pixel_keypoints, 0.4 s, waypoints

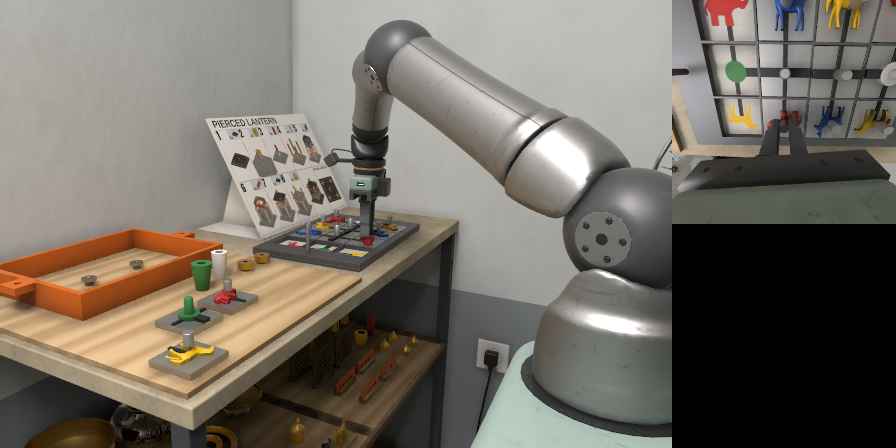R 66 12 1155, -2 97 24, 35 -22 91, 12. Base. Camera 328, 1 -97 -24

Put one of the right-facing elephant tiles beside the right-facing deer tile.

R531425500526512493533504507 B500500500
